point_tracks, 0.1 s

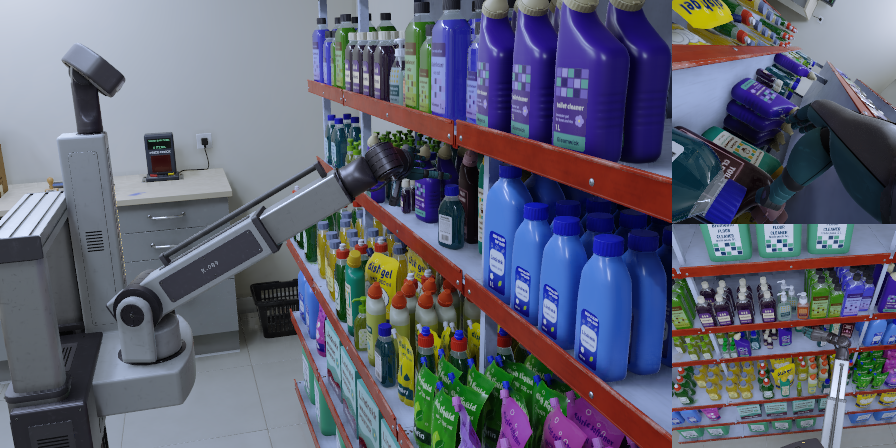R 238 -127 1655, 90 9 43, -40 -21 89, 93, tips 15 -12 121, 22 105 118, 4 107 122, -13 107 118, -29 104 97. Base. Camera 832, -4 -96 -27
0: (389.6, 165.2, 1.604)
1: (444.2, 175.1, 1.605)
2: (419.9, 168.4, 1.706)
3: (0.015, -0.012, 0.121)
4: (0.022, 0.105, 0.118)
5: (0.004, 0.107, 0.122)
6: (-0.013, 0.107, 0.118)
7: (-0.029, 0.104, 0.097)
base: (0.000, 0.000, 0.000)

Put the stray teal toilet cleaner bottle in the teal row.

0: (397.4, 164.5, 1.559)
1: (453.8, 174.9, 1.557)
2: (429.3, 167.9, 1.658)
3: (0.015, -0.012, 0.120)
4: (0.021, 0.105, 0.118)
7: (-0.029, 0.105, 0.097)
